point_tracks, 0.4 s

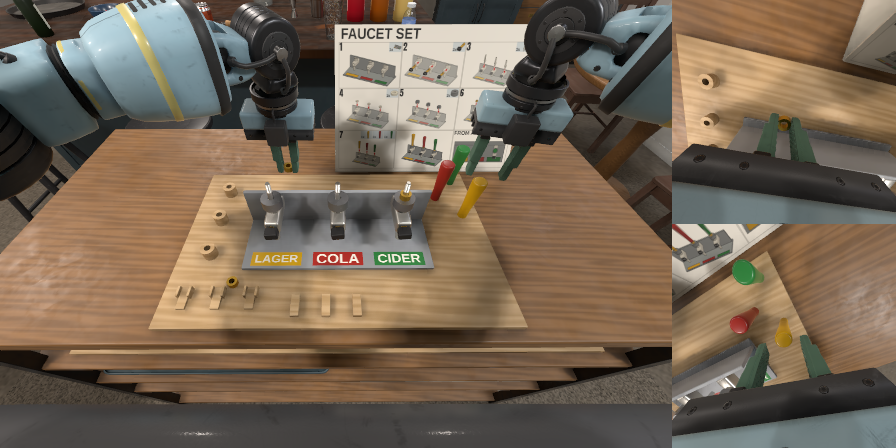R 263 -95 465, 0 63 78, 97 20 -16, 44. L -92 -114 515, 0 58 81, 100 1 0, 17. Base. Head 0 51. Camera 435, 0 -63 -78
0: (525.1, 100.2, 0.371)
1: (467.4, 165.3, 0.470)
2: (506.5, 171.4, 0.460)
10: (276.1, 105.2, 0.418)
11: (296.6, 164.0, 0.515)
12: (277.5, 163.8, 0.515)
base: (0.000, 0.000, 0.000)
head: (-0.001, 0.891)

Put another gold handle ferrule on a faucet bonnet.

0: (525.0, 100.2, 0.372)
1: (467.4, 165.3, 0.470)
2: (506.5, 171.4, 0.460)
10: (308.4, 80.5, 0.320)
11: (320.9, 156.5, 0.420)
12: (308.2, 156.4, 0.420)
